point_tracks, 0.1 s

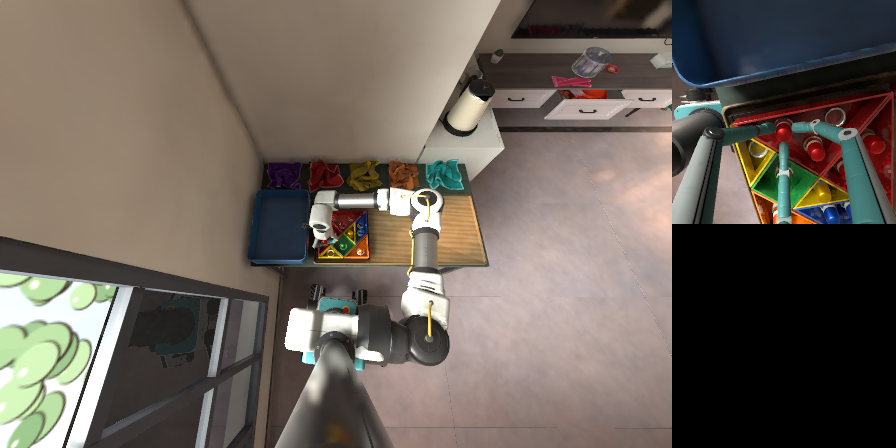R -54 82 1095, 0 36 93, 67 -70 27, 26, tips 0 -20 199, 17 10 199, -16 10 200. Base. Camera 1829, 0 -36 -93
0: (322.5, 232.0, 0.983)
1: (320.6, 243.5, 1.089)
2: (327.1, 236.7, 1.101)
3: (0.000, -0.020, 0.199)
4: (0.017, 0.010, 0.199)
5: (-0.016, 0.010, 0.200)
base: (0.000, 0.000, 0.000)

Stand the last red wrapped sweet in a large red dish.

0: (322.5, 232.0, 0.983)
1: (320.4, 243.7, 1.088)
2: (327.3, 236.4, 1.101)
5: (-0.018, 0.011, 0.200)
